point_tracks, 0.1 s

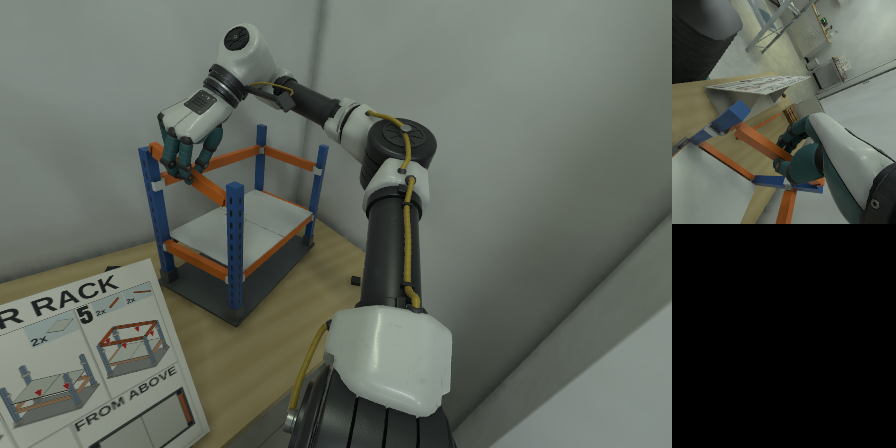R -255 -90 476, -42 72 56, -37 42 -83, 9, tips 15 35 124, 24 59 125, 6 59 125, -10 40 58, -21 38 54. Base. Head -76 29. Camera 555, 19 -83 -53
0: (199.7, 106.5, 0.409)
1: (196.6, 169.7, 0.488)
2: (183.4, 174.0, 0.464)
3: (0.015, 0.035, 0.124)
4: (0.024, 0.059, 0.125)
5: (0.006, 0.059, 0.125)
6: (-0.010, 0.040, 0.058)
7: (-0.021, 0.038, 0.054)
base: (0.000, 0.000, 0.000)
head: (-1.334, 0.513)

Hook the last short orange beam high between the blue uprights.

0: (192.9, 110.8, 0.417)
1: (194.4, 176.4, 0.490)
2: (185.3, 179.6, 0.474)
3: (0.017, 0.054, 0.116)
4: (0.022, 0.049, 0.122)
5: (0.005, 0.049, 0.121)
7: (-0.020, 0.038, 0.055)
base: (0.000, 0.000, -0.001)
